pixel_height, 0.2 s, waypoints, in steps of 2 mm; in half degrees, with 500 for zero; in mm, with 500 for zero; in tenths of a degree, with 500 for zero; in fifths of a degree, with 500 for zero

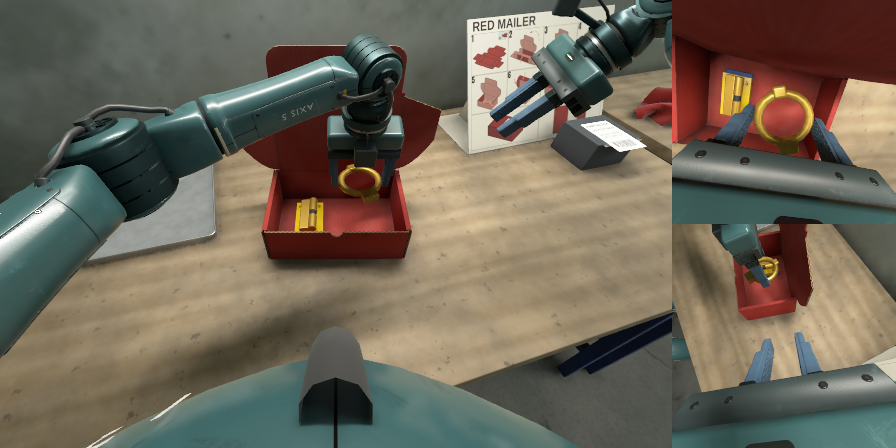R 266 263 459, -62 78 8, 0 -10 99, 30. L 43 365 439, 0 98 18, 100 0 0, 79. Base. Head 0 48. Camera 1266, 0 74 67, 100 0 0

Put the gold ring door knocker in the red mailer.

R503119501 L358188438500500500493 B500500500 E500500
